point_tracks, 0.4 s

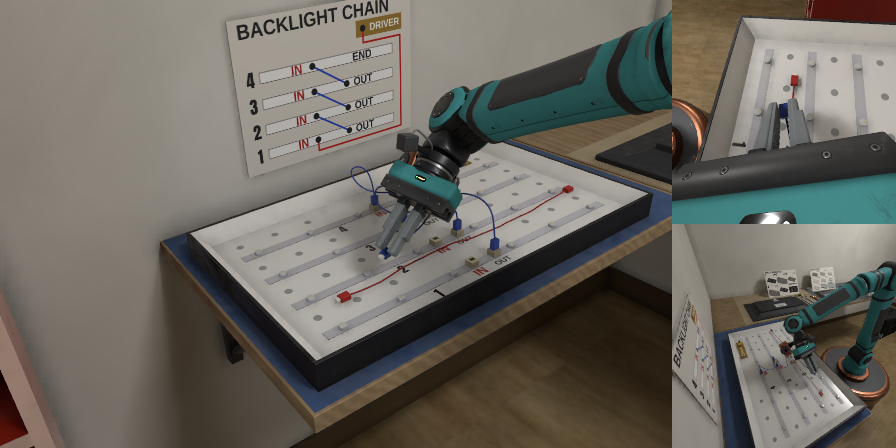R 80 31 899, -52 85 -11, -75 -40 52, 12. Camera 554, -7 -87 -48
0: (428.5, 176.5, 0.911)
1: (396.9, 248.0, 0.890)
2: (380.0, 239.3, 0.907)

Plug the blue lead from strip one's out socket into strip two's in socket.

0: (448.0, 159.0, 0.889)
1: (402.9, 226.5, 0.892)
2: (392.6, 218.5, 0.898)
